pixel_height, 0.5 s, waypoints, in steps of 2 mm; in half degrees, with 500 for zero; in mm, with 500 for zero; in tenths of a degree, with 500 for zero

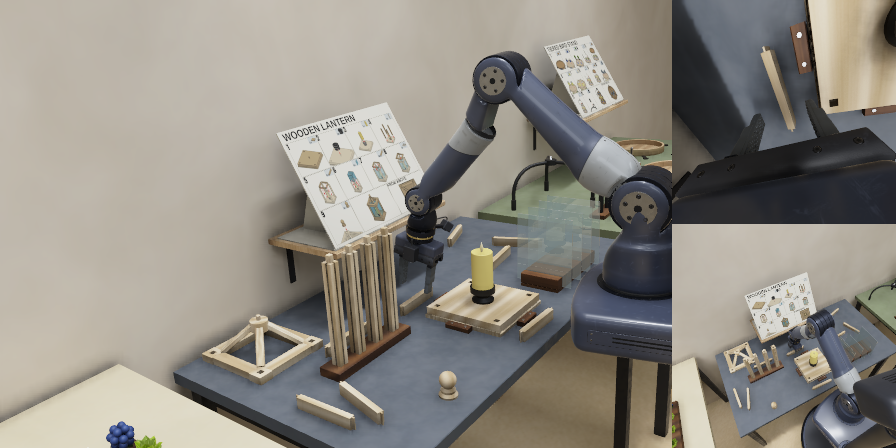R 132 675 1540, -13 99 10, 76 17 -63, 62. Base. Camera 1462, -3 31 95, 100 9 0

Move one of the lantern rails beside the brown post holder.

R413298372501500500478
